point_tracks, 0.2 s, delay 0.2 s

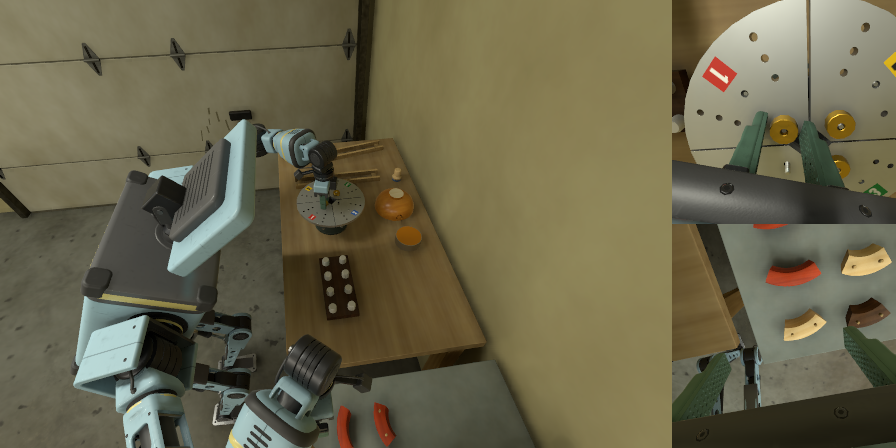R -34 362 675, 1 67 74, 15 74 -66, 110. L -42 -79 1185, 0 68 74, 16 -73 67, 33. Base. Camera 1769, 0 -67 -74
0: (315.3, 380.0, 0.586)
1: (315.2, 365.8, 0.718)
2: (322.3, 434.5, 0.632)
10: (322.6, 175.3, 1.096)
11: (324.9, 196.4, 1.202)
12: (322.2, 206.3, 1.167)
base: (0.000, 0.000, 0.000)

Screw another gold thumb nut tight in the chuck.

0: (315.4, 380.0, 0.586)
1: (315.3, 365.7, 0.718)
2: (322.4, 434.5, 0.633)
10: (322.4, 175.3, 1.096)
11: (318.5, 197.7, 1.197)
12: (328.6, 204.7, 1.172)
